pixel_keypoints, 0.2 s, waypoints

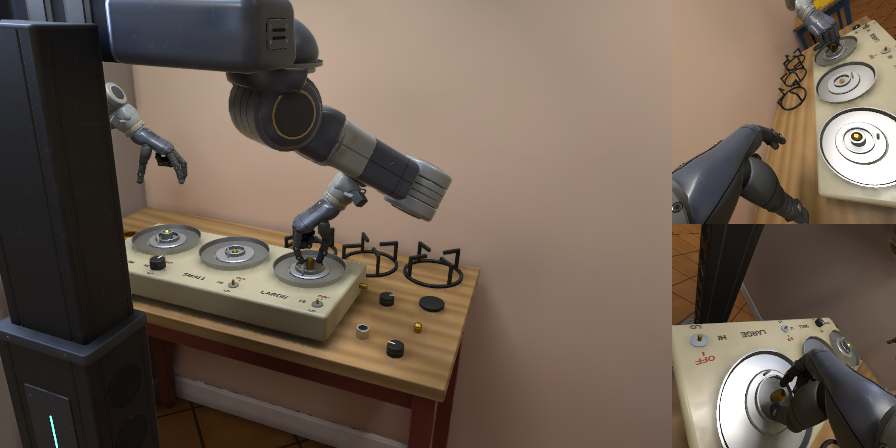R -59 78 1214, -3 93 37, -97 6 -23, 14, tips 16 26 125, 16 67 125, 7 43 74, -10 40 66, -21 39 60. L -474 -122 1421, -3 93 37, -99 3 -15, 93, tips 15 7 124, 24 -101 125, 6 -101 126, -10 -40 66, -21 -39 59. Base. Camera 637, 3 -93 -37

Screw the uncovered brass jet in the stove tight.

R473477500478544511469554490t500500500i500500500m500500500r500501499l500500499 L321366500304432500347431500t500500500i500500500m500500500r500500500l500500499 B501500500
